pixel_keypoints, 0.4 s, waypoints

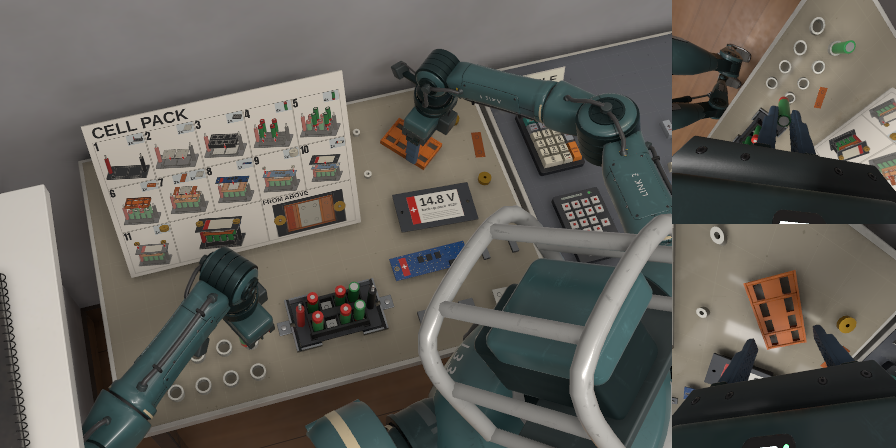R 166 -156 1531, -1 44 90, 58 -72 37, 78. L -143 161 1251, -2 45 89, -68 -66 32, 17. Base. Camera 2144, 2 -44 -90

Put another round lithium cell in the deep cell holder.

R595320500 L478529512475565511482590511 B500500500
